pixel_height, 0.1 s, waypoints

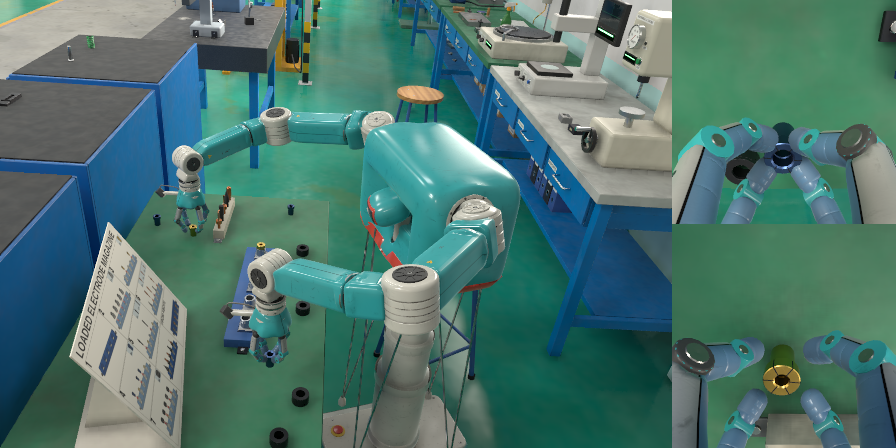R -370 903 1468, 1 100 -1, 71 0 70, 38, tips 0 -26 123, 26 0 123, 0 25 123, -25 0 123. L -83 850 889, -1 100 0, -71 -1 71, 15, tips 0 14 122, 14 0 122, 0 -15 121, -14 0 122. Base. Camera 936, 3 51 86, 100 -7 0

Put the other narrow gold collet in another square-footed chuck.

R192225033501499499500t500501500i500500500m500499500r500500500 L268344109500500500486t500474480i463500467m500537468r537500469 B500500500
